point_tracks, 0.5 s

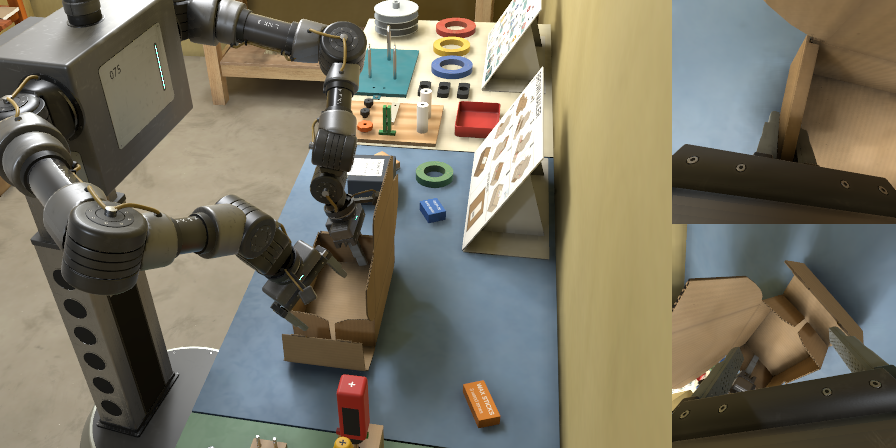R -28 136 1381, 46 49 74, -59 79 -16, 110. L 60 74 1685, 36 78 50, -22 60 -77, 13. Base. Camera 1103, -6 -79 -61
0: (286.6, 268.0, 1.292)
1: (340.5, 268.6, 1.391)
2: (298.4, 325.6, 1.371)
10: (342.8, 213.7, 1.624)
11: (360.6, 260.7, 1.672)
12: (363.4, 251.3, 1.698)
base: (0.000, 0.000, 0.000)

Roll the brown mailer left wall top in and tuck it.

0: (278.0, 330.7, 1.261)
1: (311.3, 297.6, 1.379)
2: (313.7, 369.7, 1.353)
10: (342.3, 217.6, 1.632)
11: (362.8, 263.6, 1.677)
12: (365.6, 254.0, 1.703)
